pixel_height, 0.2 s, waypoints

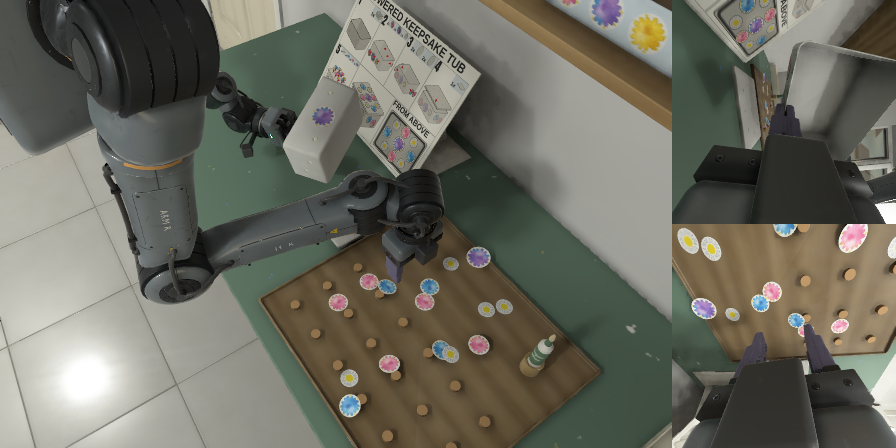R 121 802 497, 4 100 7, -80 7 -59, 55. L -54 826 834, 87 -5 -49, -18 -96 -23, 2. Base. Camera 923, -1 81 59, 100 1 0

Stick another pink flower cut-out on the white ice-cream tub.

R435286106497503501500 L316141097500500500499 B500500500
